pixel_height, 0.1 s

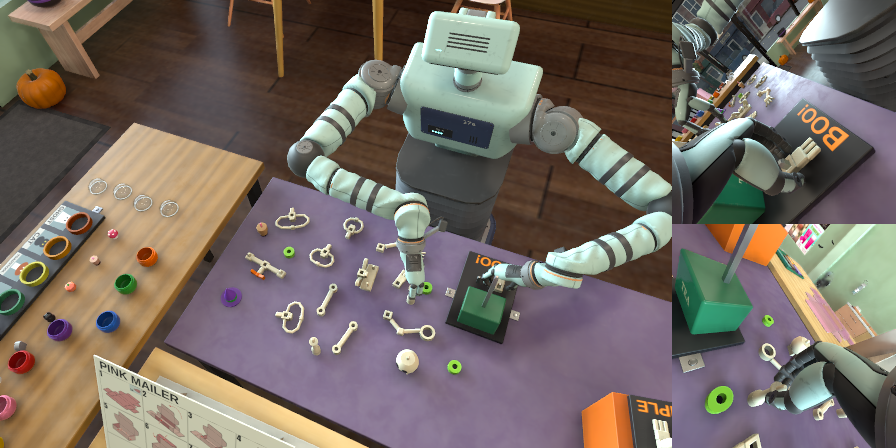R 121 1025 507, 0 100 0, -2 0 -100, 14, tips 13 25 105, 17 51 105, 3 51 105. L 340 1071 531, -1 100 3, 91 2 -41, 30, tips 13 -18 105, 18 -61 105, 4 -61 106. Base. Camera 1098, -6 82 56, 100 7 0

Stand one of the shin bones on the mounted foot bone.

R414287073500500500486t499512497i500496499m501493497 L500281038500500500498t500500500i500500500m500501500 B500500500
